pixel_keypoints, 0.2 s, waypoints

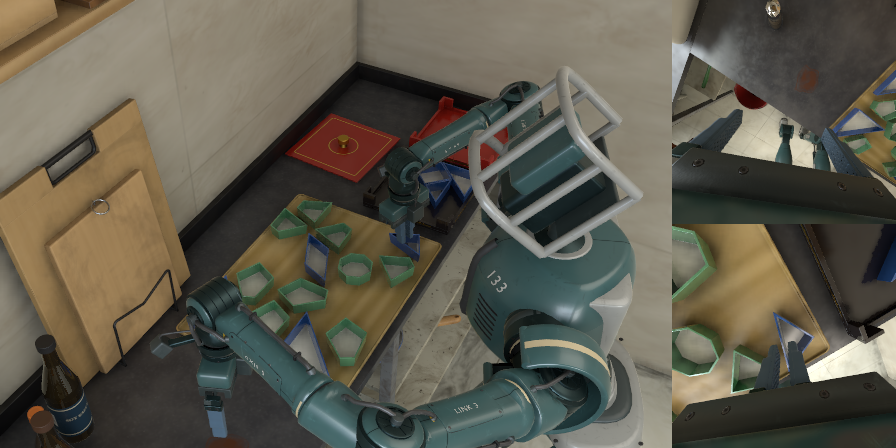R 156 24 1839, 7 70 71, 75 -51 42, 13. L -166 266 1251, 0 75 66, 12 -66 74, 110. Base. Camera 1301, 0 -75 -66

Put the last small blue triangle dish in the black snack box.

R567458501 L385680500
